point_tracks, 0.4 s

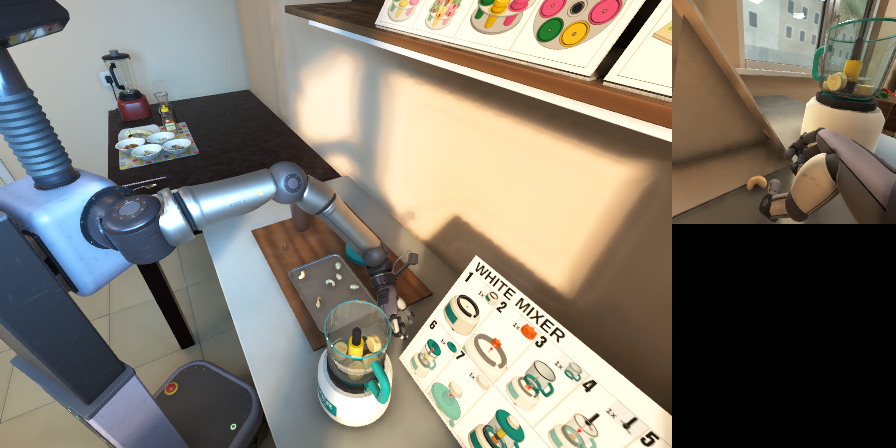R 175 252 786, 62 77 13, -43 47 -77, 18, tips 13 18 91, 14 61 92, 5 36 62, -8 34 55. Base. Camera 726, -1 -78 -62
0: (378.5, 292.0, 0.770)
1: (411.5, 324.4, 0.801)
2: (407.2, 336.1, 0.771)
3: (0.013, 0.018, 0.091)
4: (0.014, 0.061, 0.092)
5: (0.005, 0.036, 0.062)
6: (-0.008, 0.034, 0.055)
base: (0.000, 0.000, 0.000)

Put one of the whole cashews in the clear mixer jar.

0: (384.9, 307.2, 0.781)
1: (419.1, 336.2, 0.812)
2: (415.4, 348.8, 0.783)
3: (0.013, 0.017, 0.091)
4: (0.013, 0.061, 0.092)
5: (0.005, 0.036, 0.063)
base: (0.000, 0.000, 0.001)
